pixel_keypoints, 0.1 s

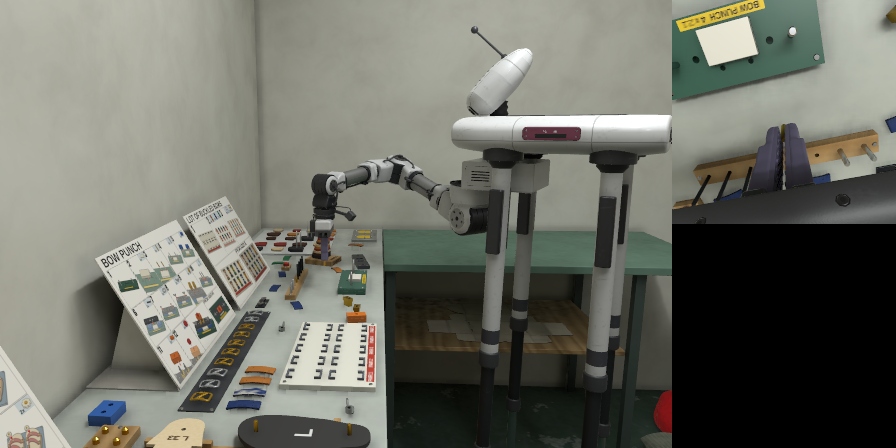R -35 100 1707, 0 98 19, -8 18 -98, 5. Base. Camera 516, -1 -98 -18

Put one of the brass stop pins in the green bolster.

R505493509505548507505550512 B500500500
